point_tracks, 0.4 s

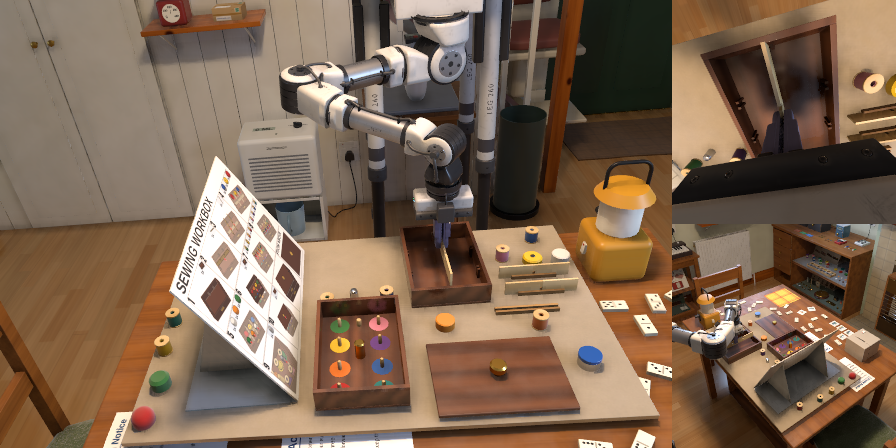R 219 35 1165, 8 81 58, 100 -7 -4, 3. Base. Camera 789, -9 -82 -56
0: (441.9, 191.4, 1.095)
1: (434.9, 240.4, 1.165)
2: (445.9, 239.6, 1.164)
base: (0.000, 0.000, 0.000)

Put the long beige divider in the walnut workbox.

0: (441.6, 192.7, 1.093)
1: (435.3, 240.1, 1.167)
2: (444.9, 239.4, 1.166)
